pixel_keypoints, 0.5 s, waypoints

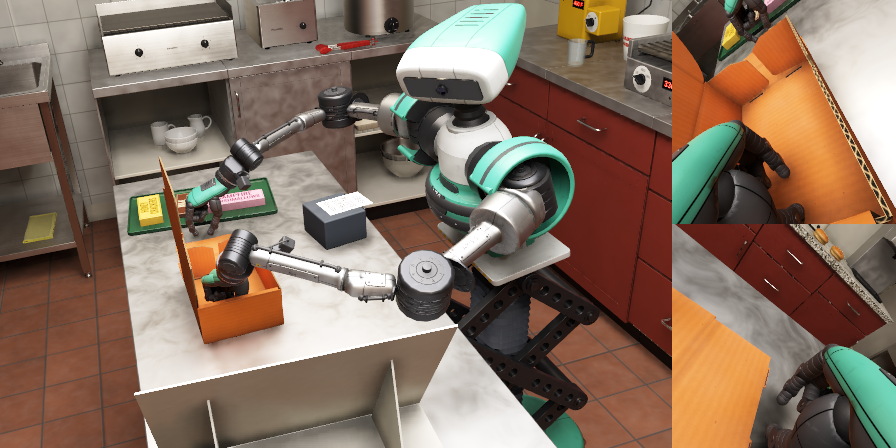R -325 17 1774, -8 87 48, -97 4 -24, 10, tips 14 29 124, 16 64 125, 6 44 74, -10 40 66, -22 39 59. L -200 176 1457, 4 88 47, 48 39 -78, 16, tips 14 -25 124, 15 -68 126, 7 -43 75, -10 -40 66, -21 -39 60. Base. Camera 842, -6 -88 -47

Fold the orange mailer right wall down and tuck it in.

R366445500373509501358511500t500500500i500500500m500500500r500500501l500500500 L393566506405650503397633509t503507502i499490501m500500500r500500500l500500500 B500500500
